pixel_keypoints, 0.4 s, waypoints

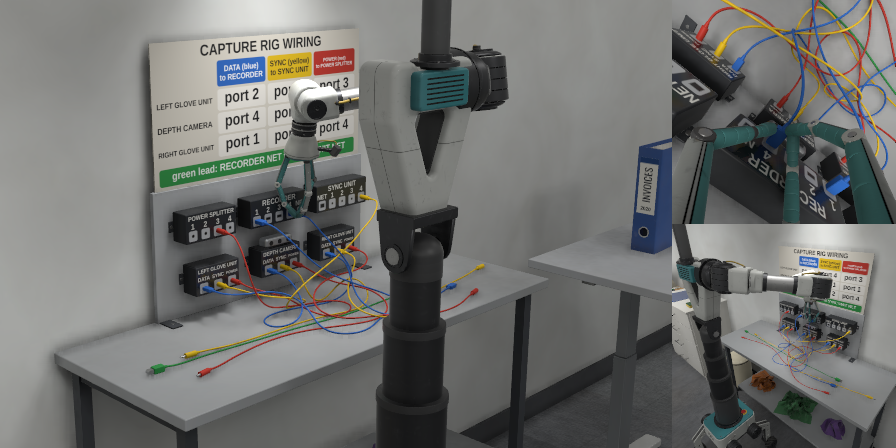R -98 -27 2524, -10 93 36, -55 25 -79, 12, tips 0 -16 199, 9 3 197, 6 9 195. Base. Camera 843, 1 -97 -26

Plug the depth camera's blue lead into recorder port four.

R459411502458478501451481504t500522492i479490491m509482492 B500500500
